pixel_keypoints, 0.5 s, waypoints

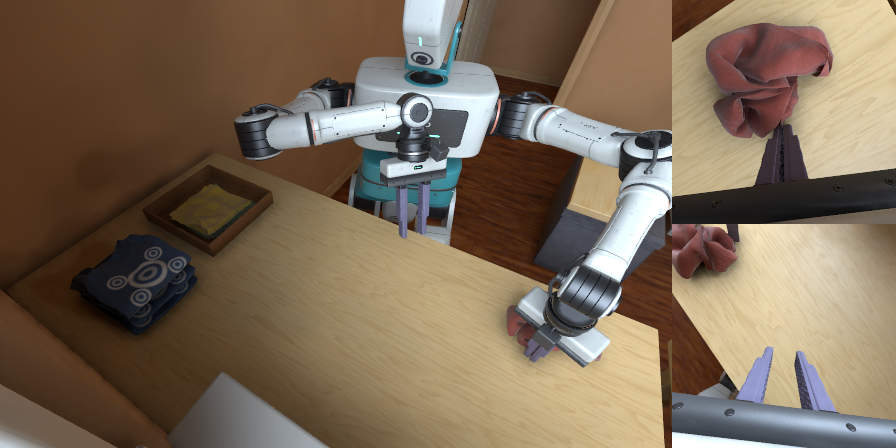R 172 13 775, 9 90 43, -97 18 -18, 34. L 399 259 694, 14 63 77, 58 57 -57, 2. Base. Camera 690, 0 -70 -71

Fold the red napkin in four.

L718648478702694478689677483 B500500500
